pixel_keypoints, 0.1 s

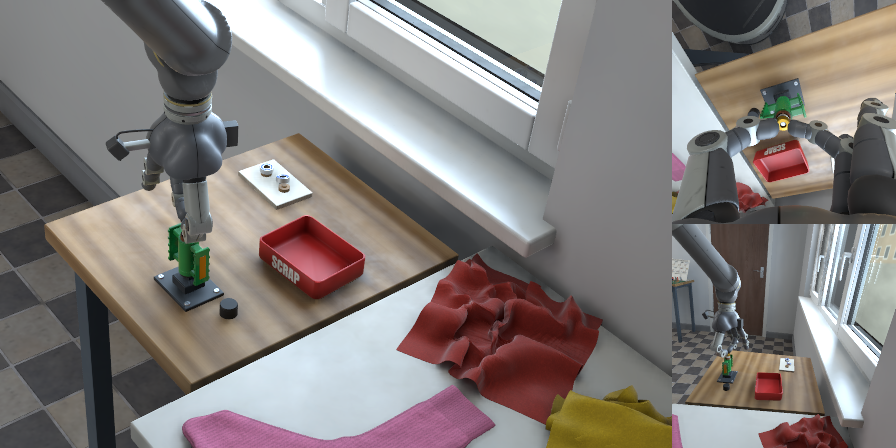R -200 -1 1454, -9 79 61, -33 -60 73, 9, tips 0 -18 158, 30 107 171, 0 15 161, -30 95 176. Base. Camera 1007, 8 -79 -60

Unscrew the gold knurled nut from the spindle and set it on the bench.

R354388499358504503348494496t500509495i500502498m500484491r500501499 B500500500
